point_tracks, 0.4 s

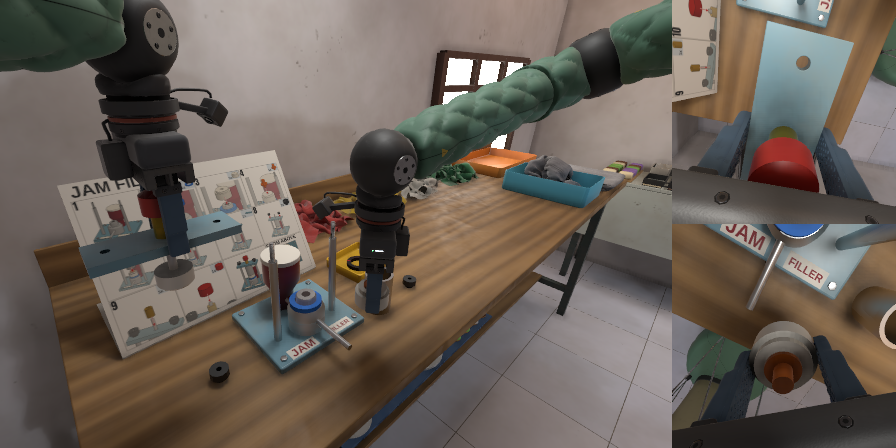R 58 108 529, -2 91 42, 11 -41 90, 53. L -199 12 397, -2 91 42, 66 32 -68, 58. Base. Camera 443, 2 -91 -42
0: (377.2, 222.6, 0.479)
1: (371.6, 306.1, 0.496)
2: (372.0, 278.6, 0.562)
10: (145.5, 129.5, 0.347)
11: (178.9, 245.1, 0.371)
12: (157.6, 222.7, 0.423)
base: (0.000, 0.000, 0.000)

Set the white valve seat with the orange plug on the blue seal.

0: (323.0, 199.2, 0.489)
1: (319.9, 280.2, 0.510)
2: (325.5, 259.1, 0.567)
10: (144.4, 128.6, 0.347)
11: (176.5, 242.8, 0.374)
12: (158.0, 223.3, 0.419)
